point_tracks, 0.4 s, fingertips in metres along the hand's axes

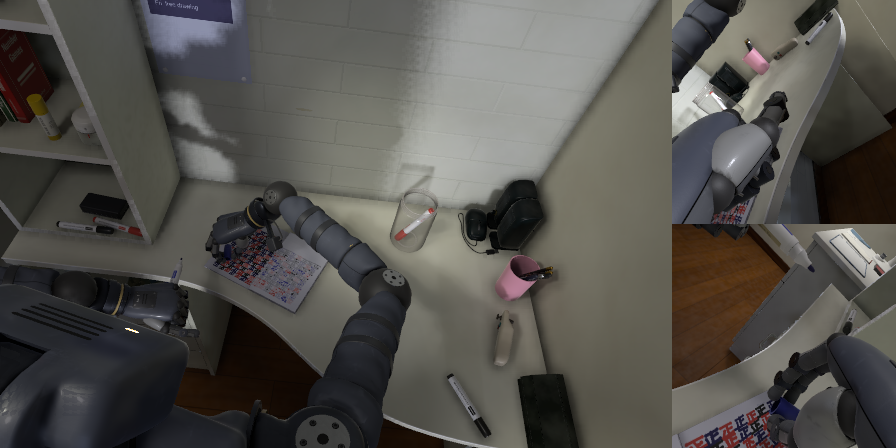R -256 77 1043, -21 61 76, -96 1 -27, 12, tips 13 34 123, 24 59 125, 6 63 125, -10 43 56, -22 41 51. L -316 210 915, 25 50 83, -97 19 18, 0, tips 54 -100 78, 23 -46 56, 5 -43 56, -12 -42 57, -29 -42 58. Camera 957, 9 -60 -79
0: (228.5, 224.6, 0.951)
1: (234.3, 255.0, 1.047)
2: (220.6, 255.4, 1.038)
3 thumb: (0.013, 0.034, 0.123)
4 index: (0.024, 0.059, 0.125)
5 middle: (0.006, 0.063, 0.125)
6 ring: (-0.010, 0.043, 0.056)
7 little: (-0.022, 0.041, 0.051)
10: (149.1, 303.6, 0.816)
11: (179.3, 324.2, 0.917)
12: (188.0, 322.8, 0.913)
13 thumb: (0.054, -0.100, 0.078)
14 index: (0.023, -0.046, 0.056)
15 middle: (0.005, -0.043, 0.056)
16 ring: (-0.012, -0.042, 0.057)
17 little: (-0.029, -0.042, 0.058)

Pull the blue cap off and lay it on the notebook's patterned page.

0: (226.4, 234.0, 0.979)
1: (232.1, 262.7, 1.074)
2: (223.7, 263.3, 1.069)
3 thumb: (0.012, 0.042, 0.121)
5 middle: (0.006, 0.055, 0.121)
6 ring: (-0.010, 0.044, 0.056)
7 little: (-0.021, 0.041, 0.051)
10: (149.7, 303.4, 0.816)
11: (179.6, 324.2, 0.917)
12: (188.3, 322.8, 0.914)
14 index: (0.023, -0.046, 0.055)
15 middle: (0.005, -0.046, 0.054)
16 ring: (-0.012, -0.043, 0.055)
17 little: (-0.029, -0.043, 0.058)
